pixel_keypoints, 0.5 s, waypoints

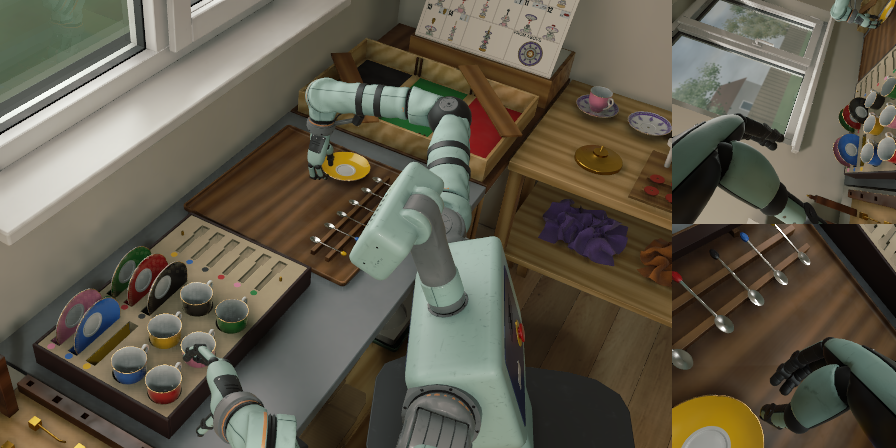R -21 -131 2019, 24 38 90, -50 84 -22, 19, tips 12 23 105, 20 55 105, 5 55 105. L -187 229 1159, -59 34 73, 15 94 -32, 81, tips 13 10 103, 18 -89 104, 3 -90 105. Camera 1259, 7 -77 -64

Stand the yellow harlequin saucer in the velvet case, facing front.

R484382514500406513494422514t500500500i500500500 L407722500t500500500i500500500m500500500
